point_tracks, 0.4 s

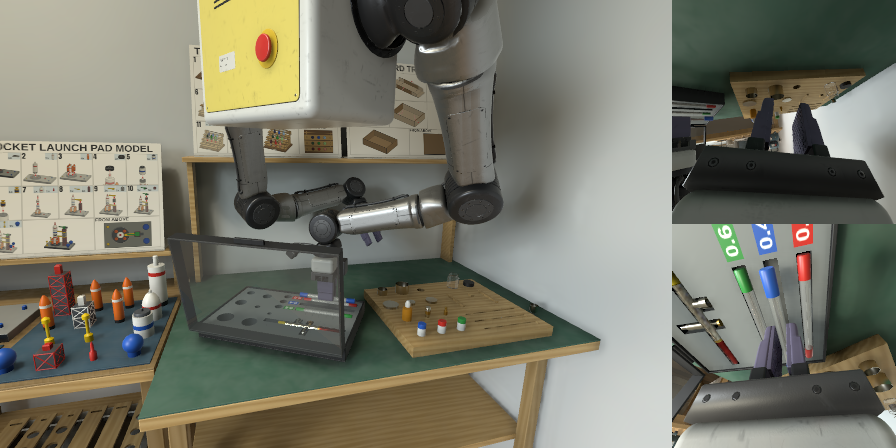R -22 173 847, -2 98 21, 25 -20 95, 10. L 118 49 1075, 39 90 -22, 91 -34 24, 26. Base. Camera 422, 2 -98 -22
0: (326.5, 246.3, 0.822)
1: (324.4, 295.1, 0.833)
2: (327.7, 290.3, 0.861)
10: (357.0, 204.9, 1.101)
11: (378.7, 236.0, 1.081)
12: (365.8, 241.0, 1.070)
base: (0.000, 0.000, 0.000)

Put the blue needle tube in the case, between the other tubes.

0: (326.7, 247.6, 0.822)
1: (324.5, 296.2, 0.835)
2: (327.6, 291.7, 0.861)
10: (357.1, 204.9, 1.101)
11: (378.8, 236.0, 1.081)
12: (366.0, 241.0, 1.070)
